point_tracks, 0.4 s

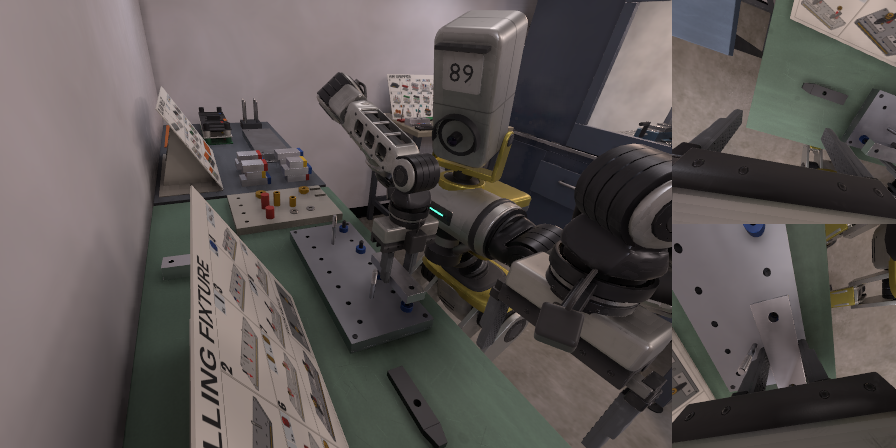R 119 96 644, -6 86 50, 92 -15 36, 40. L 205 160 337, -6 87 50, -47 -47 75, 110. Base. Camera 449, 6 -86 -50
0: (405.6, 218.9, 0.584)
1: (382.2, 274.9, 0.634)
2: (408.1, 268.9, 0.655)
10: (585.7, 289.6, 0.277)
11: (483.1, 333.3, 0.386)
12: (602.5, 439.5, 0.288)
base: (0.000, 0.000, 0.000)

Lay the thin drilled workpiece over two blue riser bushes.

0: (404.1, 225.8, 0.591)
1: (384.6, 279.8, 0.644)
2: (403.4, 275.3, 0.660)
10: (585.4, 289.3, 0.277)
11: (482.9, 333.1, 0.386)
12: (602.2, 439.3, 0.288)
